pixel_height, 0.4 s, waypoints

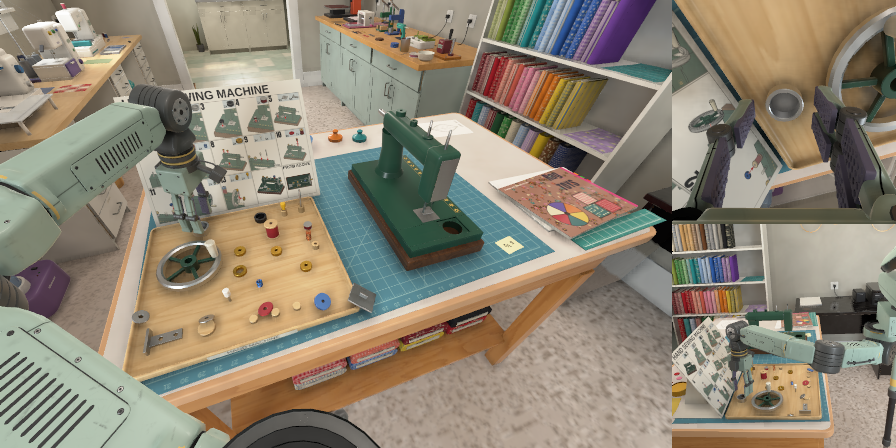R -315 423 479, -9 100 1, -11 0 -99, 55. Base. Head -17 43. Camera 482, 0 68 73, 100 0 0

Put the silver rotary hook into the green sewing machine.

R200221039500500500500
